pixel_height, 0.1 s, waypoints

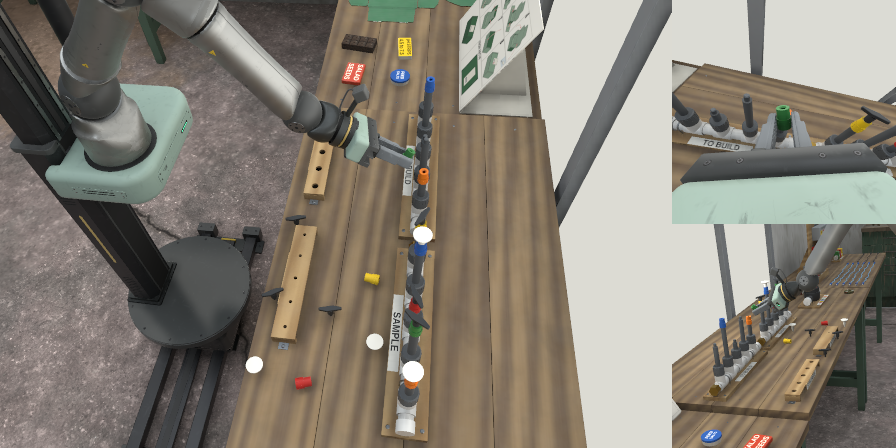R 96 761 698, 87 47 -12, 0 -26 -97, 20. Camera 959, -4 81 58, 100 5 0

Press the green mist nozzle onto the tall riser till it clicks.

R407150208504502490480
